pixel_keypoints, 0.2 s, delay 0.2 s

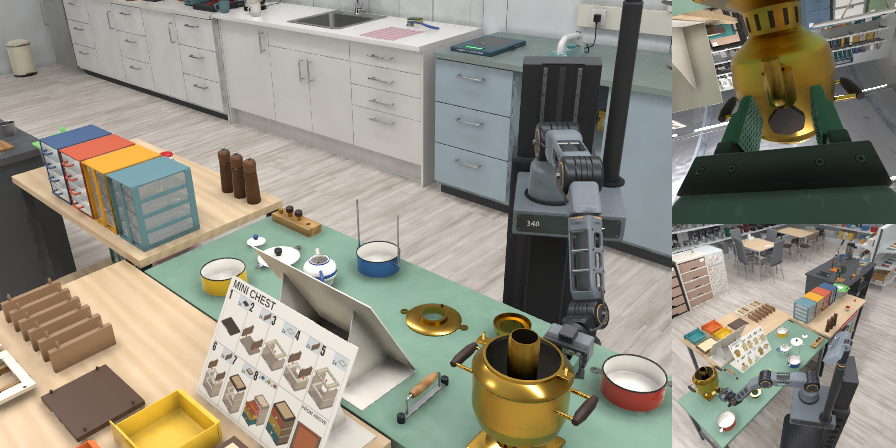R 467 310 1473, -61 54 -58, 77 25 -58, 53. Base. Camera 1816, -6 -89 -45

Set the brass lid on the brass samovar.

R740649502 B500500500
